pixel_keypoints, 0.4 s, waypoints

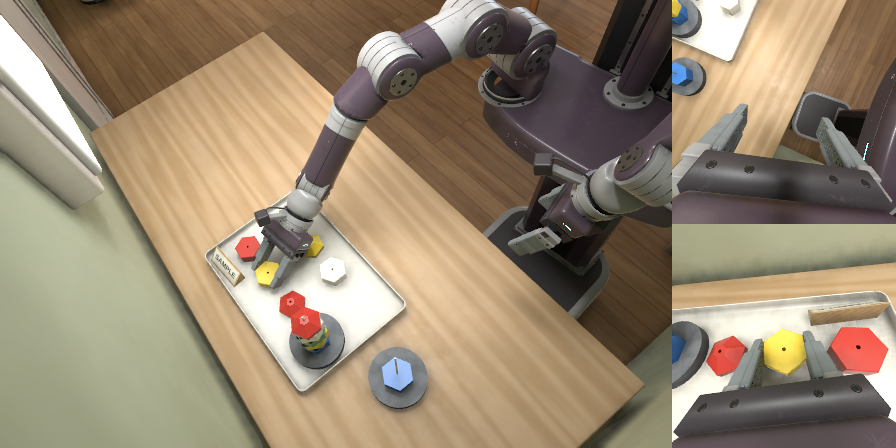R -146 105 1008, -47 83 30, -71 -55 44, 51. L 326 0 771, -24 28 93, 63 -69 37, 94. Base. Camera 923, -14 -49 -86

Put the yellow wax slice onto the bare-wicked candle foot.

R456499494441582496422555493 L750464500712464500679535500
